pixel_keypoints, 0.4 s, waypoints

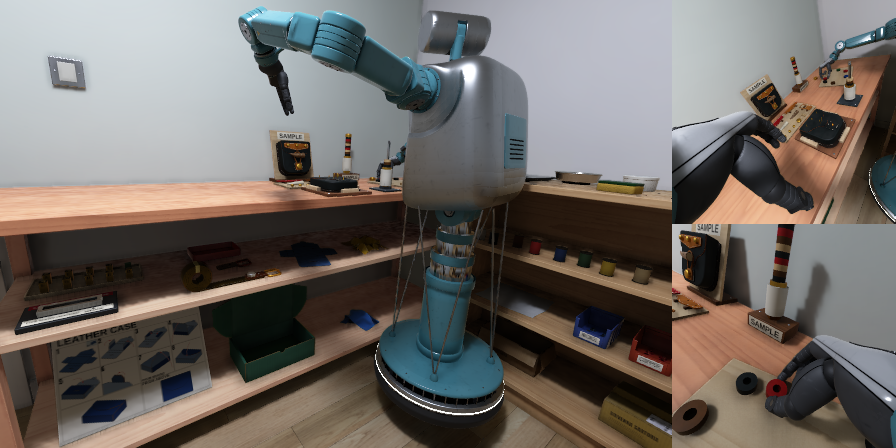R 249 -251 1663, -36 92 -17, -77 -19 61, 15, tips 15 24 124, 15 63 125, 6 43 73. L -140 -347 919, 29 91 28, 13 25 -96, 81, tips 15 1 124, 21 -95 126, 5 -95 125. Base. Camera 996, 5 -97 -24

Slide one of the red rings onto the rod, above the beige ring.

R552384483546413486543413480t501516496i502486496m500500496 L439264500452324505453329495t500500500i500499500 B500500500
